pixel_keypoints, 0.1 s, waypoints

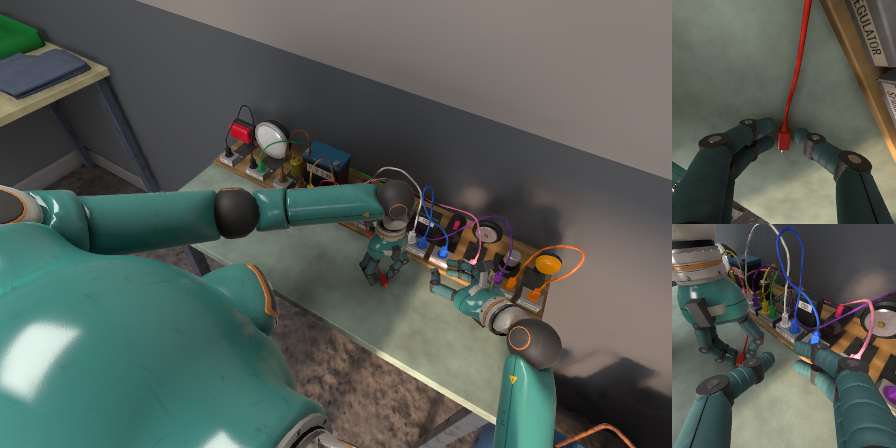R 226 99 738, -29 -34 90, 95 -20 23, 20, tips 0 -19 145, 12 18 147, -12 18 147. L 110 120 830, -1 71 70, 94 -23 25, 20, tips 0 19 146, 12 -17 146, -12 -18 147. Base. Camera 729, 5 -63 -77

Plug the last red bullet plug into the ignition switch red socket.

R645615502599571503614567501t500500500i500500500m500500500 L551525503552573501540579503t500497499i500500501m500502499 B500500500
